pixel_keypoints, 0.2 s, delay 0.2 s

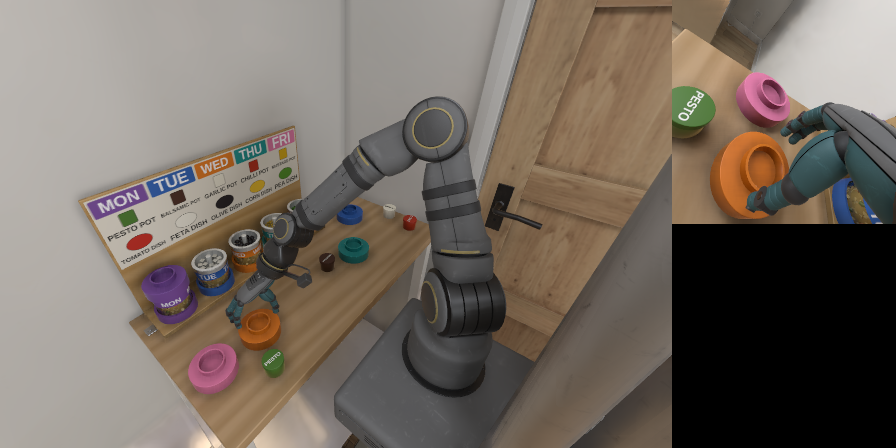R -172 200 661, 1 81 58, -90 26 -34, 69, tips 13 -2 104, 17 80 105, 3 80 105. Base. Camera 1486, -2 -82 -58

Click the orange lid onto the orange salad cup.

R412584513438632509404651515t500506500i500495500m501495500 B500500500
